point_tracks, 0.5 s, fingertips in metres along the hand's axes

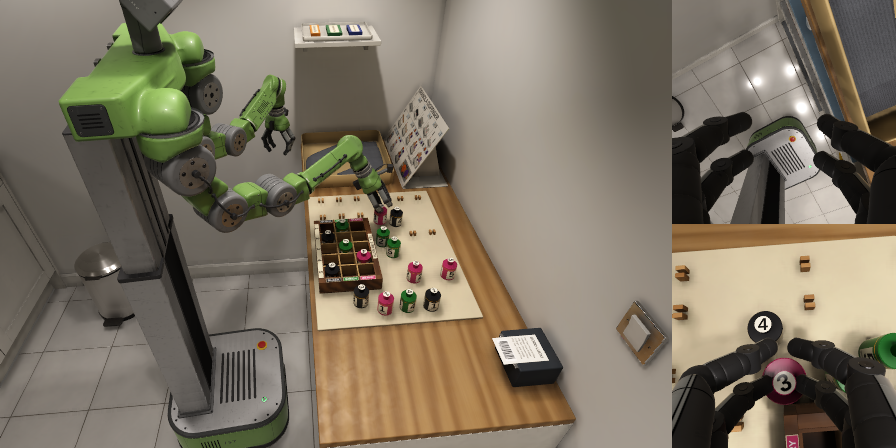R 168 -69 1464, 50 66 57, 4 63 -77, 7, tips 18 -12 145, 18 11 144, -18 16 146, -18 -16 146. L -230 -307 1724, 0 78 63, 93 23 -29, 54, tips 18 35 147, 18 -35 146, -18 -35 146, -18 35 147. Base. Camera 992, 0 -77 -63
0: (367.9, 177.9, 1.396)
1: (383.2, 200.5, 1.475)
2: (384.3, 205.3, 1.453)
3 thumb: (0.018, -0.012, 0.145)
4 index: (0.018, 0.011, 0.144)
5 middle: (-0.018, 0.016, 0.146)
6 ring: (-0.018, -0.016, 0.146)
10: (275.9, 119.8, 1.648)
11: (286.6, 148.9, 1.713)
12: (270.4, 145.6, 1.734)
13 thumb: (0.018, 0.035, 0.147)
14 index: (0.018, -0.035, 0.146)
15 middle: (-0.018, -0.035, 0.146)
16 ring: (-0.018, 0.035, 0.147)
base: (0.000, 0.000, 0.000)

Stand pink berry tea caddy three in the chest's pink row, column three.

0: (359.4, 177.3, 1.331)
1: (377.1, 204.6, 1.394)
2: (375.4, 209.4, 1.374)
5 middle: (-0.018, 0.011, 0.144)
6 ring: (-0.018, -0.011, 0.144)
10: (275.8, 119.7, 1.648)
11: (286.5, 148.9, 1.713)
12: (270.2, 145.6, 1.734)
13 thumb: (0.018, 0.034, 0.147)
16 ring: (-0.018, 0.035, 0.146)
